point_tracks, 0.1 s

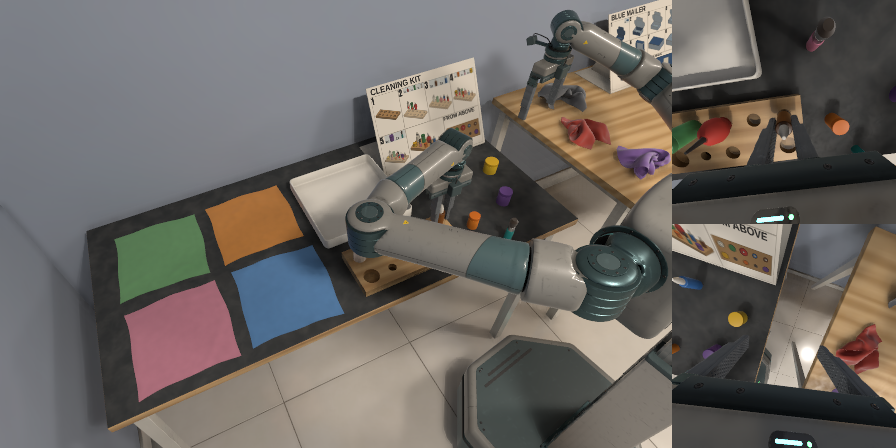R 647 -374 1389, 4 67 75, 83 -44 35, 128. L 304 -22 1266, 4 67 75, 90 -34 26, 27. Base. Camera 1810, -4 -66 -75
0: (548.6, 72.2, 1.300)
1: (520.7, 114.8, 1.363)
2: (551.1, 99.0, 1.415)
10: (445.0, 185.6, 1.176)
11: (445.4, 212.8, 1.272)
12: (432.0, 218.1, 1.260)
base: (0.000, 0.000, 0.000)

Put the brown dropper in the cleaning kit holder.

0: (548.7, 72.3, 1.300)
1: (520.7, 114.8, 1.363)
2: (551.2, 99.0, 1.415)
10: (445.2, 186.1, 1.178)
11: (445.0, 213.4, 1.273)
12: (432.7, 218.4, 1.262)
